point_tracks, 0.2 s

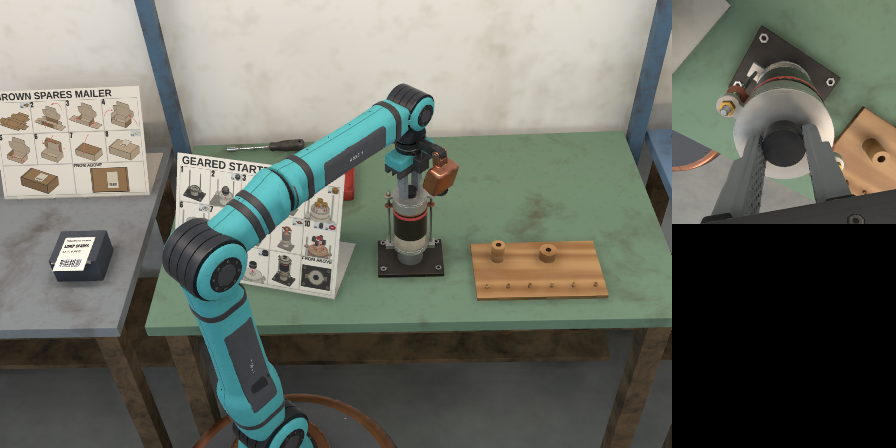R 168 -79 1770, 7 73 68, 73 -51 46, 30. Base. Camera 1391, -7 -73 -68
0: (408.6, 146.3, 1.688)
1: (401.2, 193.6, 1.758)
2: (416.3, 182.9, 1.781)
base: (0.000, 0.000, 0.000)

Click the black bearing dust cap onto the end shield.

0: (408.5, 146.3, 1.688)
1: (399.0, 195.0, 1.755)
2: (418.2, 181.3, 1.785)
